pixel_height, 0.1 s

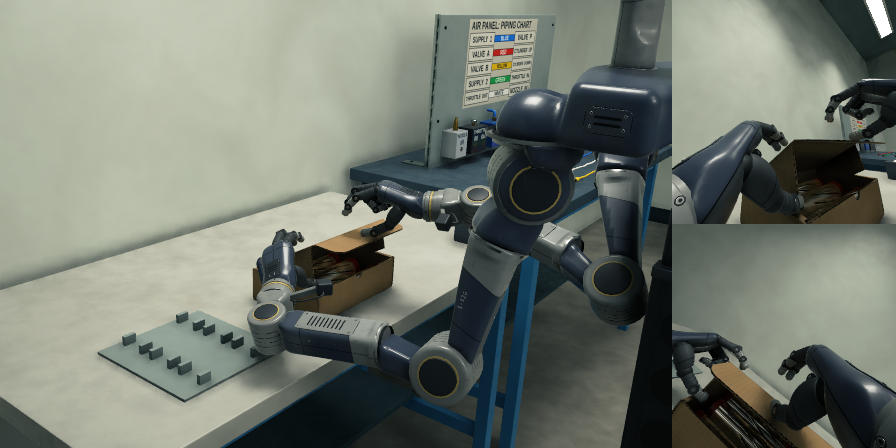R 60 428 1329, -71 67 24, -63 -74 22, 38, tips 15 24 123, 24 77 125, 6 77 125, -10 40 66, -22 39 59. L -45 493 1279, 38 31 87, 41 79 -46, 72, tips 13 -1 124, 23 -88 125, 7 -88 125, -10 -40 66, -21 -39 59. Base. Camera 610, 1 31 95, 100 -4 0

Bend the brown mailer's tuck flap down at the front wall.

R353228165500500500512t500487501i500500500m500500500r500500500l500500499 L302258119500500500485t504491501i500500500m500500500r500500500l501500500 B500500500
